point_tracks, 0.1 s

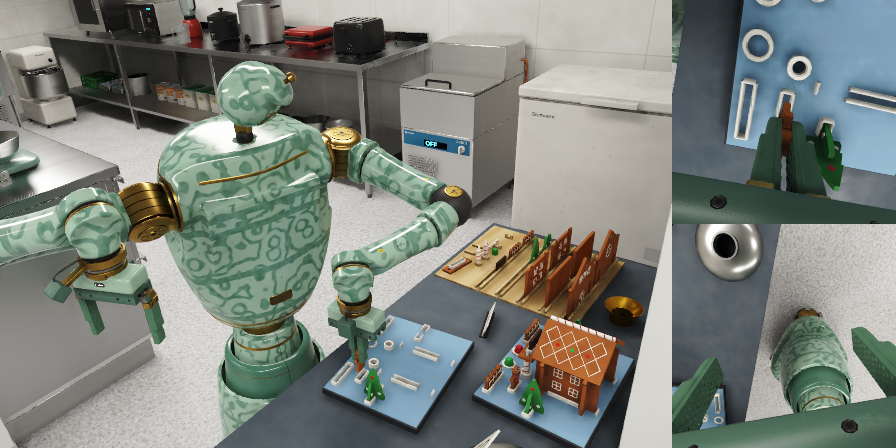R -345 176 912, 9 88 46, -95 -6 30, 110. L 50 275 1160, 9 88 47, 82 20 -53, 6. Base. Camera 871, -9 -88 -47
0: (106.0, 268.0, 0.856)
1: (160.1, 334.2, 0.892)
2: (93.9, 324.7, 0.931)
10: (354.4, 307.6, 1.104)
11: (363.9, 355.9, 1.153)
12: (353.4, 351.8, 1.167)
base: (0.000, 0.000, 0.000)

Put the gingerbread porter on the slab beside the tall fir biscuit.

0: (106.1, 267.7, 0.856)
1: (160.2, 333.9, 0.893)
2: (94.0, 324.4, 0.931)
10: (355.1, 308.3, 1.105)
11: (364.5, 356.6, 1.154)
12: (354.1, 352.6, 1.168)
